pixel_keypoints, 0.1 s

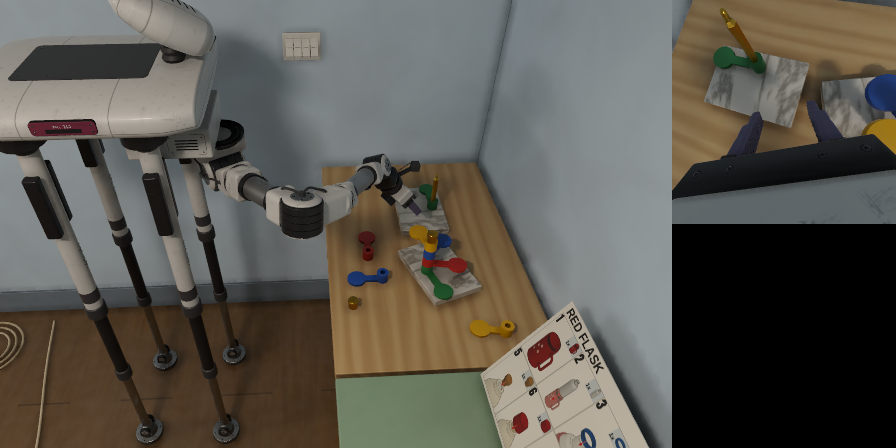R 223 -58 1600, 51 42 75, 51 56 -66, 62. Base. Camera 1124, 0 -76 -65

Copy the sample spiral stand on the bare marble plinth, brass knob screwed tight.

R545439503561462496570486491 B500500500
